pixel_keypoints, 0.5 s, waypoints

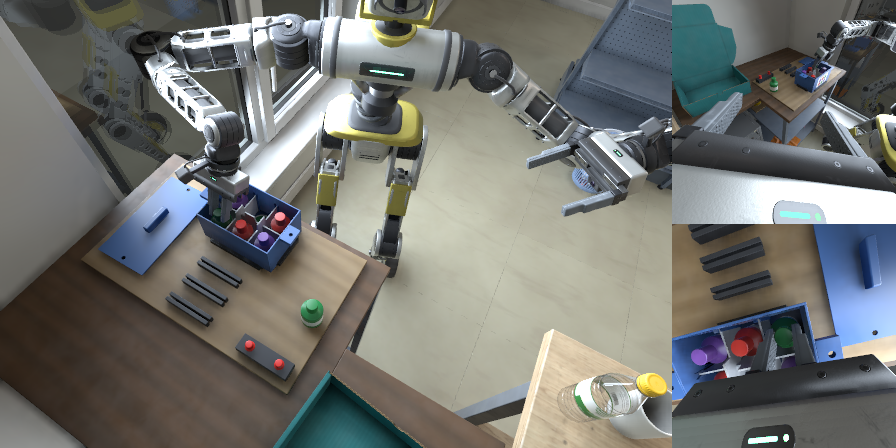R -261 -25 878, -23 74 63, -85 -47 25, 23. L 372 -69 678, -94 31 12, -16 -74 66, 110. Base. Camera 837, 5 -53 -85

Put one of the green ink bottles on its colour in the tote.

R386417501394492499374473503 L783405500 B500500500
